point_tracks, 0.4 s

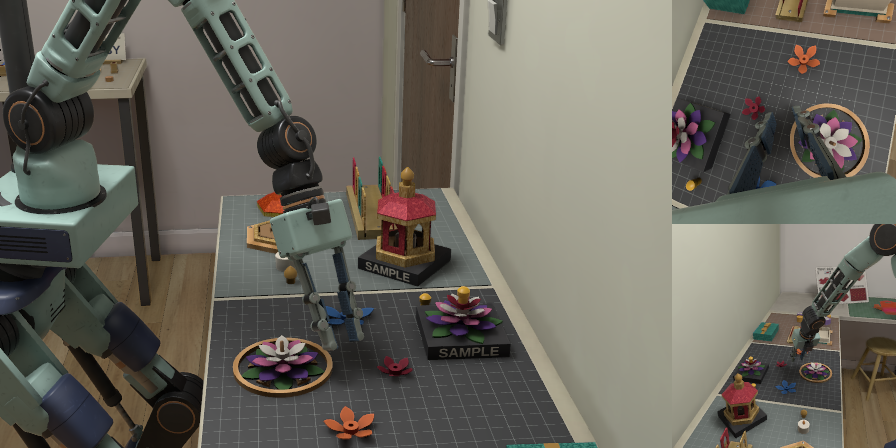R 6 153 1247, 27 96 -2, -83 23 -50, 32. Camera 716, -1 -91 -41
0: (316.2, 249.0, 1.249)
1: (354.2, 324.4, 1.260)
2: (323.9, 334.9, 1.234)

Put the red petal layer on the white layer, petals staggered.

0: (367.6, 257.5, 1.251)
1: (403.7, 334.2, 1.256)
2: (372.4, 343.7, 1.234)
